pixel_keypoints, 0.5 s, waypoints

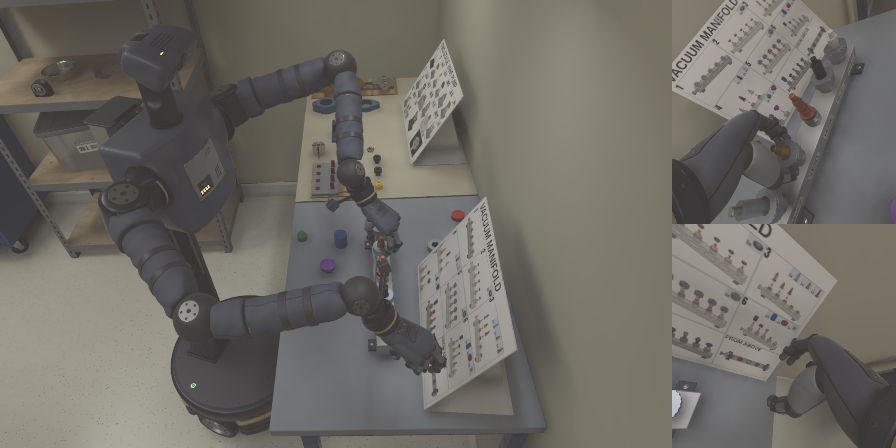R 161 279 1005, 7 72 69, 94 18 -28, 58, tips 15 11 124, 24 83 125, 6 84 125, -10 40 66, -21 39 60. L 123 61 1321, 7 72 69, -77 -40 50, 38, tips 16 -19 124, 24 -72 125, 6 -72 125, -10 -43 56, -22 -42 51. Base. Camera 1062, -7 -72 -69

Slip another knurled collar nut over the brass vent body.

R579651500557692501597708499t500500500i500500500m500500500r500500499l500500500 L544484500533523504556542496t500514500i500486500m500486500r500500503l500500503 B500500500
